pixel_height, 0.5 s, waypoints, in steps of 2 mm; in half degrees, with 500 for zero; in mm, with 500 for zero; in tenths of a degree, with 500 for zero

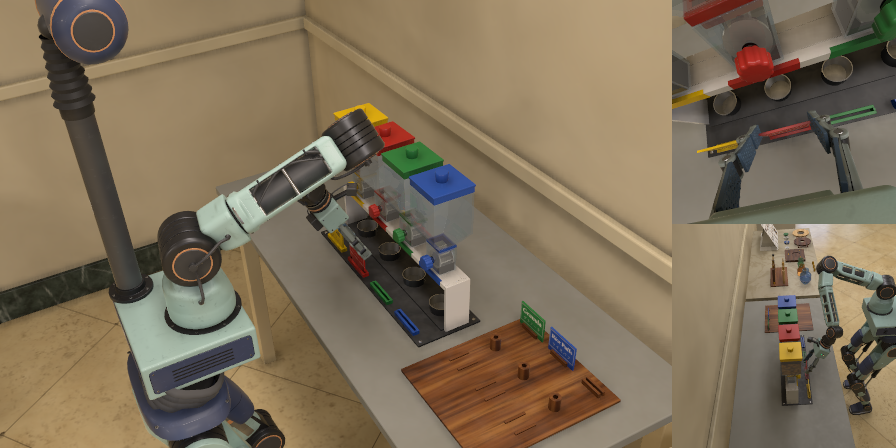R -33 1106 1520, 42 87 25, 43 5 -90, 79. Base. Camera 1945, -4 57 82, 100 8 0

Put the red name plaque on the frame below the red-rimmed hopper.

R355244416498501499494 B500500500
